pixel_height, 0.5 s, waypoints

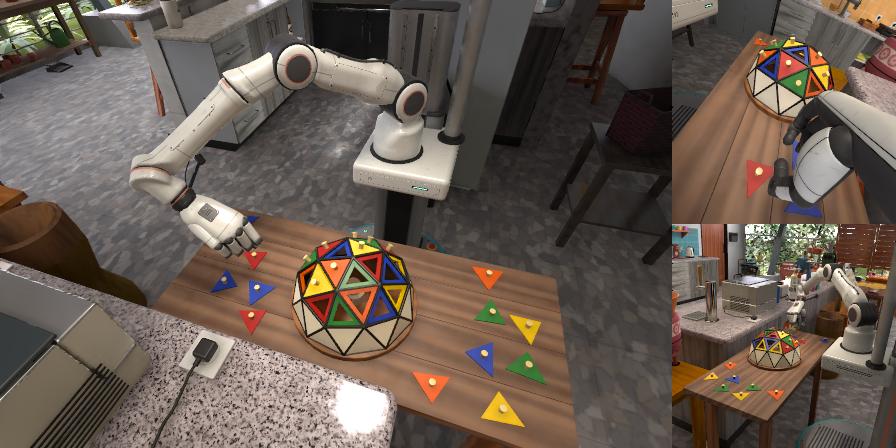R -284 688 640, 15 97 21, 85 -2 -52, 13, tips 24 42 154, 25 91 156, 9 62 105, -14 57 94, -30 55 84. Base. Camera 789, -3 70 71, 100 4 0

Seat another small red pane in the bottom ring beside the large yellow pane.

R253252022505506498499t500500500i500500500m500500500l500500500 B500500500
